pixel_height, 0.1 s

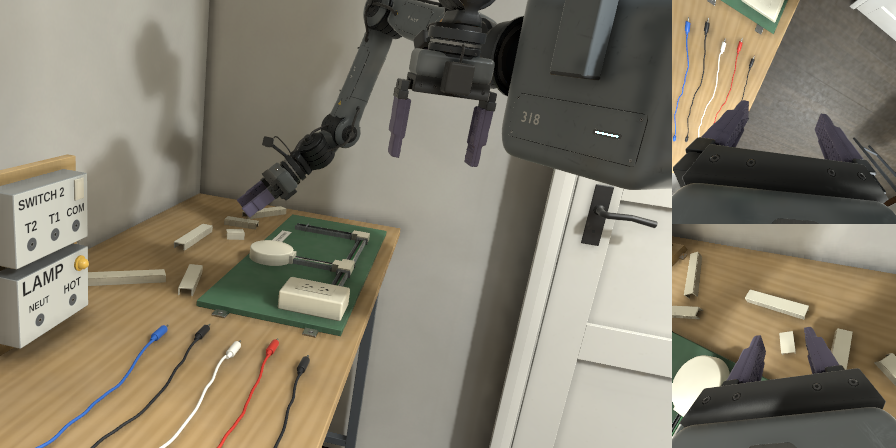R -165 383 1312, -71 66 -24, -32 0 95, 56. L 142 117 749, -2 100 2, 99 2 10, 94. Base. Camera 451, 3 29 96, 99 -12 0

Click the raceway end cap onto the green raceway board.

R242213047500503501500 L433150334 B500500500
